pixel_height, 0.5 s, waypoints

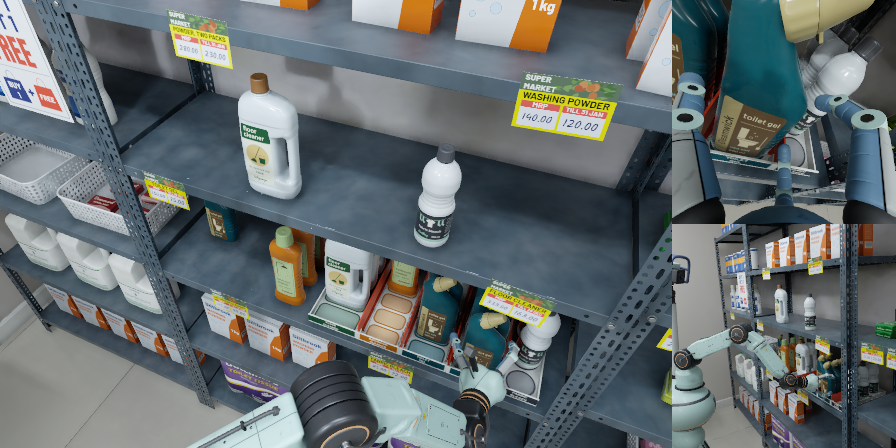R 353 958 582, 50 26 83, 85 0 -52, 112, tips 0 -96 140, 41 24 147, -42 25 147. Base. Camera 1071, 0 69 72, 100 0 0

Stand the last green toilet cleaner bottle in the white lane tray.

R463363111499501500501t500499500i499501500m501500500
